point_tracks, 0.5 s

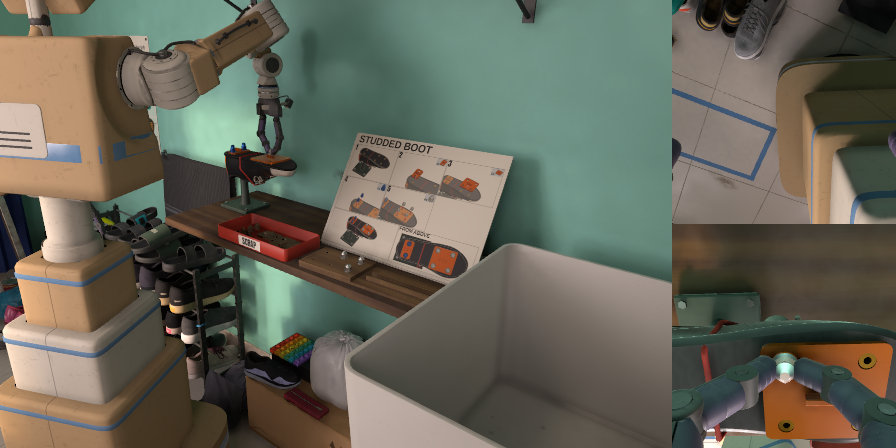R -189 -216 1514, -1 94 35, 72 25 -65, 8, tips 0 -12 146, 0 12 146. L -743 9 1519, 0 94 35, 97 9 -24, 126, tips 0 75 146, 0 -74 147. Base. Camera 1269, 0 -94 -35
0: (268.2, 106.1, 1.472)
1: (266.8, 147.5, 1.523)
2: (272.9, 148.9, 1.505)
3: (0.000, -0.012, 0.146)
4: (0.000, 0.012, 0.146)
10: (72.0, 186.4, 1.477)
11: (100.7, 228.6, 1.501)
12: (57.9, 223.8, 1.536)
13: (0.000, 0.075, 0.146)
14: (0.000, -0.074, 0.147)
base: (0.000, 0.000, 0.000)

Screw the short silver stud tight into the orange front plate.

0: (268.2, 106.0, 1.471)
1: (271.5, 147.3, 1.522)
2: (268.2, 148.8, 1.505)
3: (0.000, 0.007, 0.136)
4: (0.000, -0.014, 0.132)
